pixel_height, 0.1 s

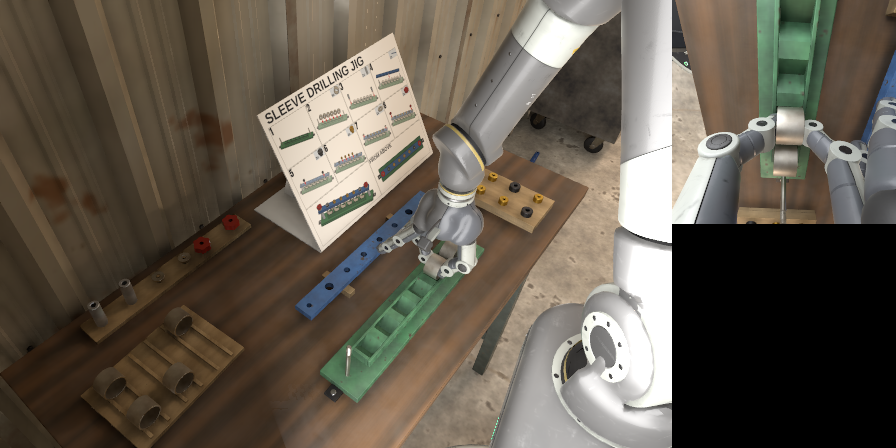R 204 761 633, 0 100 -1, -78 1 63, 0, tips 0 -9 175, 30 107 171, 0 9 178, -30 95 177. Base. Camera 816, 1 72 70, 100 -2 0

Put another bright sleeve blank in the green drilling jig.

R438264056t500497500i500501500m500503500r500501500 B500500500
